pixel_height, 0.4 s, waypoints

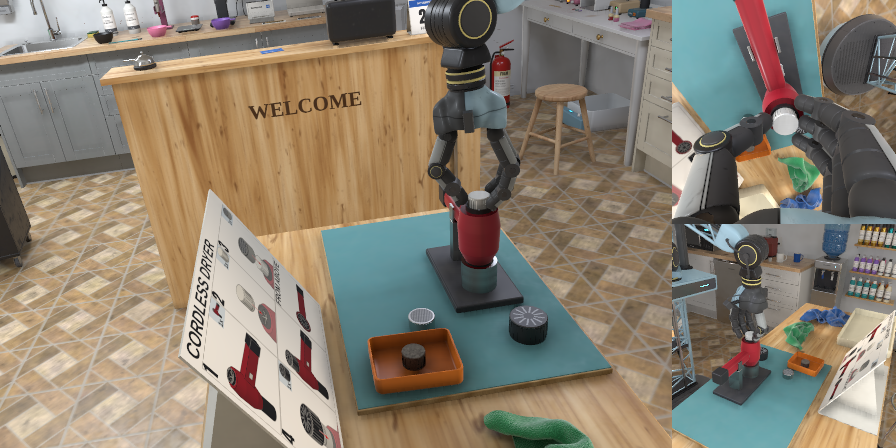R 191 428 893, 8 99 -8, 97 -10 -20, 34, tips 0 -28 175, 30 22 177, 0 30 178, -30 23 177. Camera 634, -5 46 89, 99 10 0

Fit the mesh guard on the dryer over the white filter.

R476188211500500500505t500496500i500506500m500503499r500505500
